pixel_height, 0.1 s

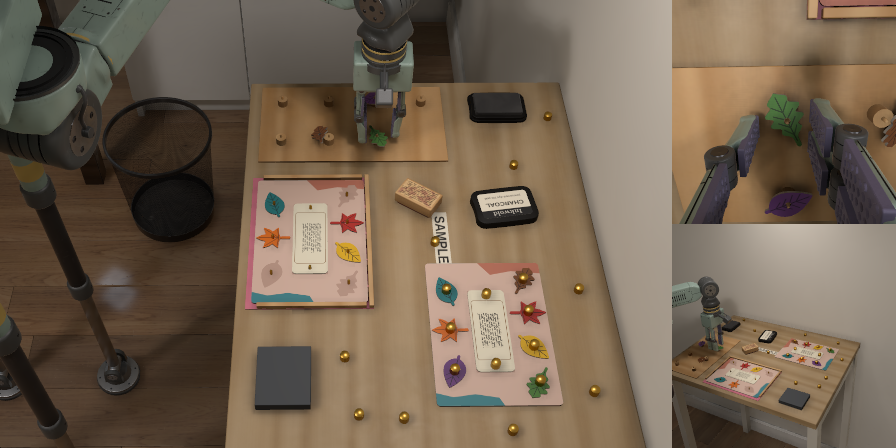R 69 982 958, 0 100 0, -100 0 1, 38. Base. Camera 1016, 0 79 61, 100 0 0

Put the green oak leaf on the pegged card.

R378127029 B500500500
